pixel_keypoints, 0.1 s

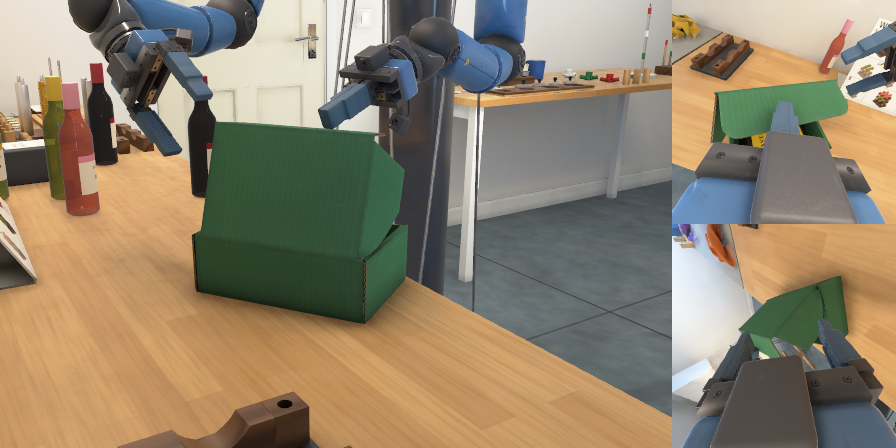R -201 -137 912, 60 76 -25, -51 61 60, 94. L -7 -142 902, -67 55 -50, -69 -22 69, 0. Base. Camera 371, 0 -95 -30

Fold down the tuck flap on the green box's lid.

R300250500 L550304501486361500498365497 B500500500
